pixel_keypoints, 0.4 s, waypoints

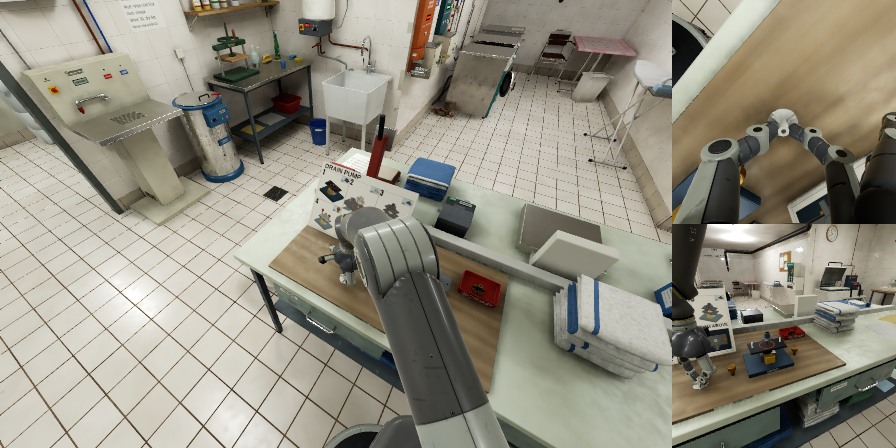R 39 190 969, -2 65 76, -23 -74 63, 11, tips 0 -19 176, 30 124 158, 0 15 178, -30 124 158. Camera 874, 0 -69 -72

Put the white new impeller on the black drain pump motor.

R511544491510573495508567488t500509496i500488510m500485494r500487511
